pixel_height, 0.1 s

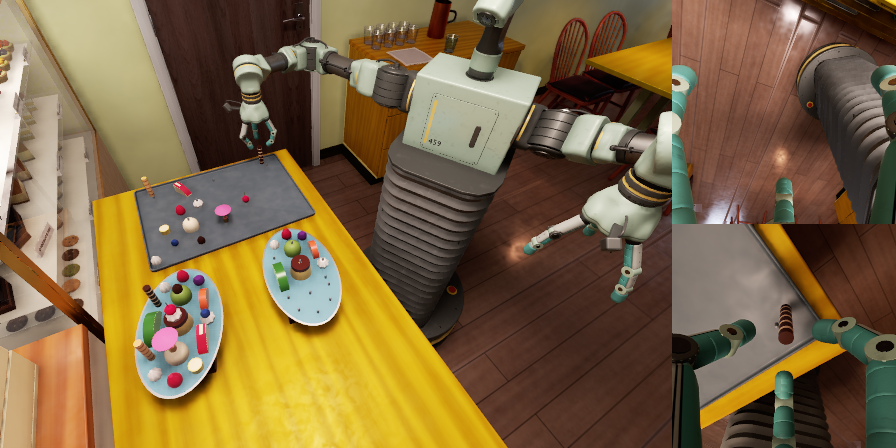R -242 666 987, 0 100 -1, 63 0 77, 53, tips 0 -35 146, 30 17 146, -30 17 146. L 449 455 353, 0 100 0, -98 0 18, 142, tips 0 82 147, 71 -41 147, -71 -41 147. Base. Camera 766, 3 74 67, 100 -4 0

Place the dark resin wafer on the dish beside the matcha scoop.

R258140096500500500501t500500500i500500500m500500500 L578255311 B500500500
